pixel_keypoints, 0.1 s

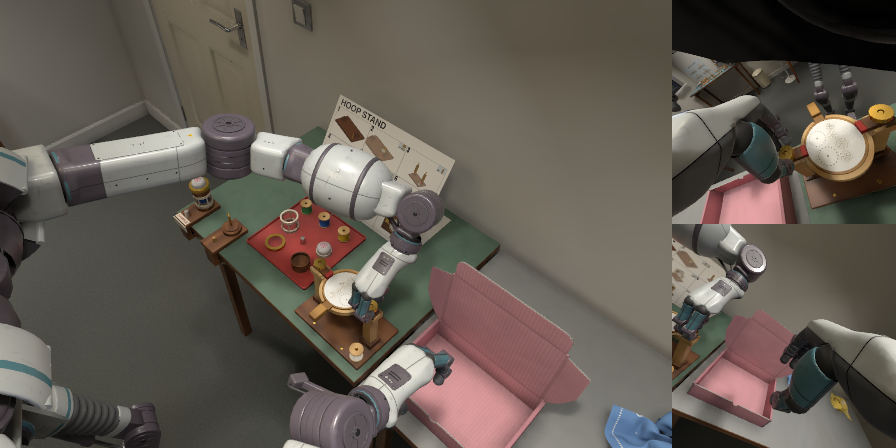R 134 277 872, 33 50 80, 69 -71 16, 56, tips 21 20 153, 30 96 155, 6 96 154. L 79 175 1151, 1 65 76, 65 -58 49, 25, tips 20 -35 153, 33 -80 155, 9 -79 155. Base. Camera 1164, -3 -66 -75

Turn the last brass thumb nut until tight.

R562713500564768500592720500t500500500i500500500m500499500 L536567502537601506531630496t500504500i500495500m500496500
